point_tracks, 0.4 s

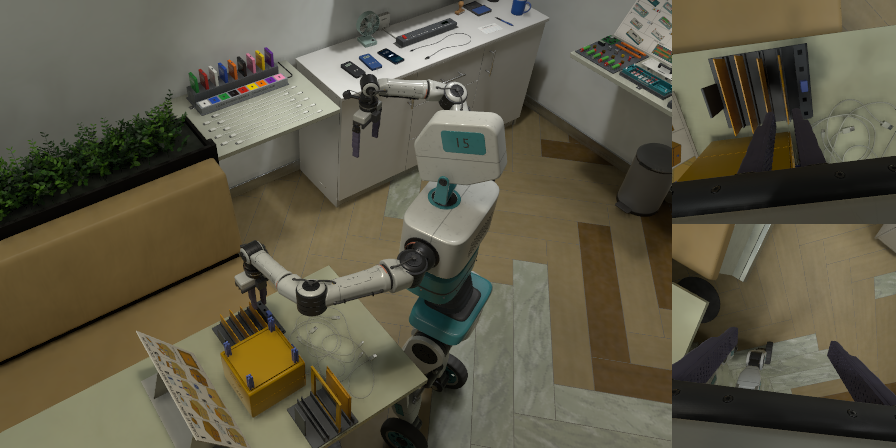R 111 -300 2381, -2 69 72, 55 -60 58, 128. L -262 267 2157, -1 69 72, 81 -42 41, 24. Base. Camera 1906, 2 -69 -72
0: (366.3, 116.9, 2.294)
1: (354.2, 153.5, 2.337)
2: (374.7, 132.7, 2.424)
10: (255.1, 279.4, 2.071)
11: (263.4, 298.6, 2.166)
12: (252.2, 304.7, 2.148)
base: (0.000, 0.000, 0.000)

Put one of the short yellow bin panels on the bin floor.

0: (366.3, 117.0, 2.294)
1: (354.2, 153.6, 2.338)
2: (374.7, 132.8, 2.424)
10: (254.3, 284.3, 2.117)
11: (262.3, 302.8, 2.213)
12: (251.3, 308.7, 2.194)
